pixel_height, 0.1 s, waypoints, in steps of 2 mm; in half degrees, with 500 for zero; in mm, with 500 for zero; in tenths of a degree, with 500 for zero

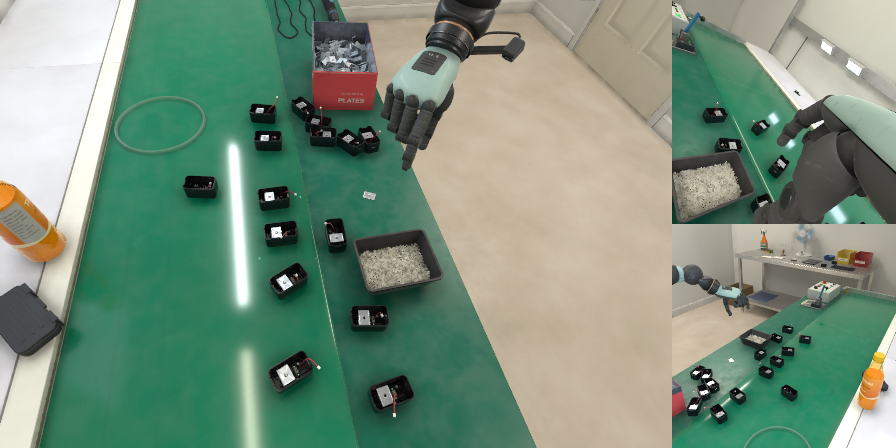R 134 371 407, -11 96 -27, -56 -28 -78, 45, tips 15 4 125, 24 85 126, 5 43 74, -11 40 66, -27 38 60. Base. Camera 1331, 4 81 58, 100 -5 0

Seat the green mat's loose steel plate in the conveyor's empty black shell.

R403148473497497501491t500506500i499489500m500500500r500500500l500500500 B500500500
